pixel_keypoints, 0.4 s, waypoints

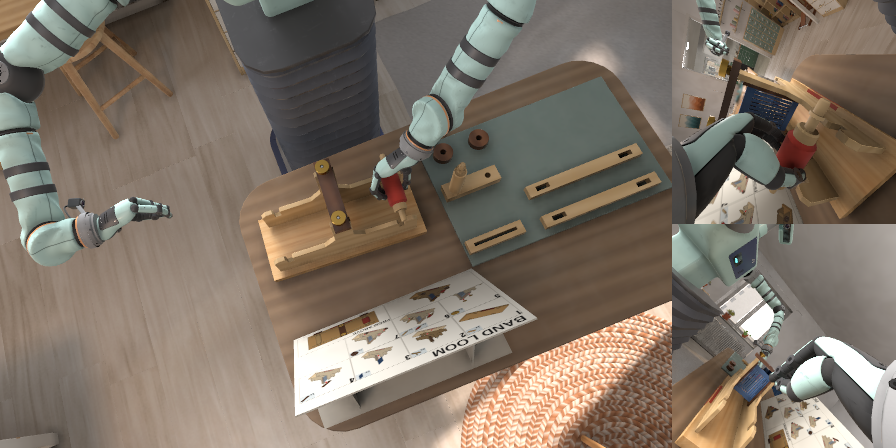R -326 -23 956, 75 0 66, 60 -43 -68, 0, tips 10 38 101, 20 39 105, 3 43 106. L 118 -72 1044, 19 59 79, 95 -31 1, 33, tips 13 -15 104, 18 -60 105, 3 -61 105. Base. Camera 1117, -10 -30 -95

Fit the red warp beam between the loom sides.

R262479500t500499501i501502500m501498499 L549392521564448518547456518t501488498i500508498m500504499 B500500500
